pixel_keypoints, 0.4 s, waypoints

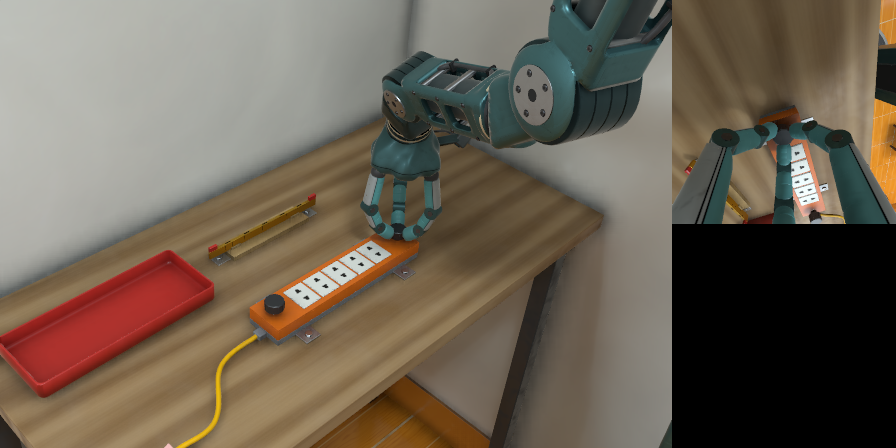R 86 3 1129, -5 86 51, -4 51 -86, 17, tips 0 -18 152, 14 8 152, -14 8 151. Base. Camera 733, 5 -79 -61

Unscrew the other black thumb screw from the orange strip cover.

R567384499559494494564507507t500526485i471482477m527483480 B500500500
